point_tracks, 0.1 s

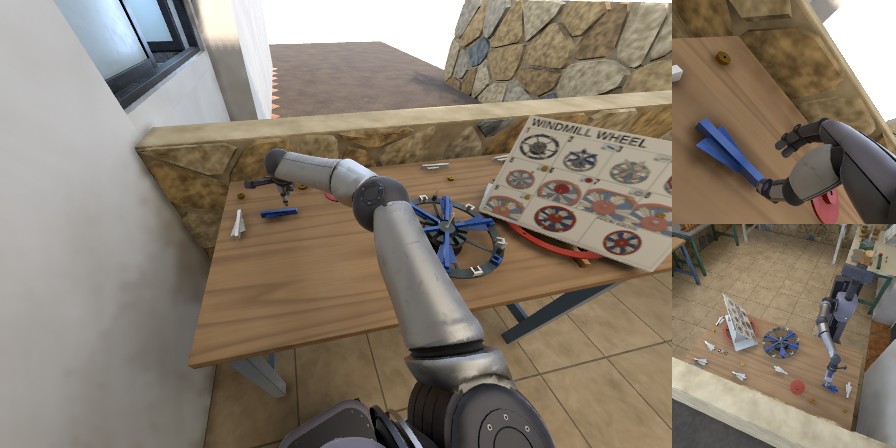R -162 -86 725, 0 70 71, -15 -70 70, 38, tips 12 14 105, 20 65 105, 5 65 105, -9 33 55. Base. Head -26 46. Camera 536, 0 -70 -72
0: (278.1, 163.4, 0.639)
1: (284.9, 202.2, 0.705)
2: (285.0, 191.1, 0.745)
3: (0.012, 0.014, 0.105)
4: (0.020, 0.065, 0.105)
5: (0.005, 0.065, 0.105)
6: (-0.009, 0.033, 0.055)
base: (0.000, 0.000, 0.000)
head: (-0.448, 0.798)

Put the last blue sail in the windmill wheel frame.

0: (277.9, 166.0, 0.646)
1: (284.5, 204.1, 0.712)
2: (284.3, 192.9, 0.752)
3: (0.013, 0.014, 0.105)
4: (0.020, 0.064, 0.105)
5: (0.005, 0.064, 0.105)
6: (-0.009, 0.033, 0.056)
head: (-0.447, 0.798)
